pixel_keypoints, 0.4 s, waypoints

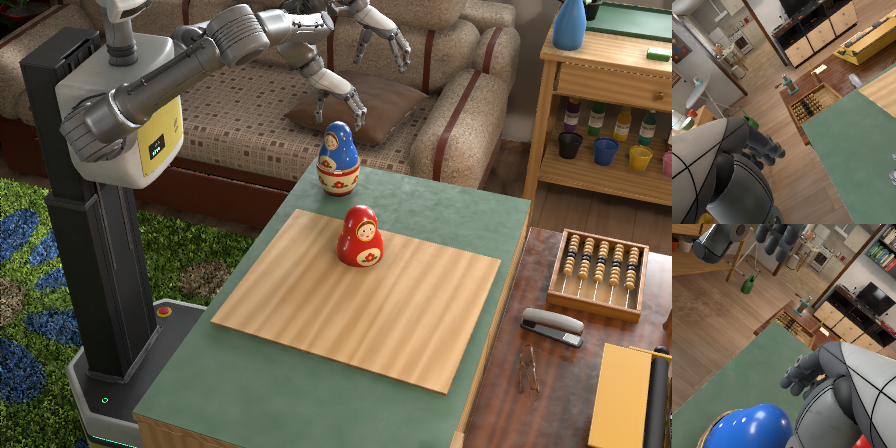R 8 -264 2127, 0 79 61, 96 17 -23, 86, tips 10 0 134, 25 102 135, 7 102 136, -11 102 131. L 110 -408 2141, 0 79 61, -96 -17 23, 104, tips 9 10 133, 25 -112 135, 6 -113 135, -11 -113 131. Base. Camera 1297, -1 -79 -61

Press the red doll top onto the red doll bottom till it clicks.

R513321452490379456534392451t500498500i500503500m500503500r499503500 L543195500519256500565265500 B500500500
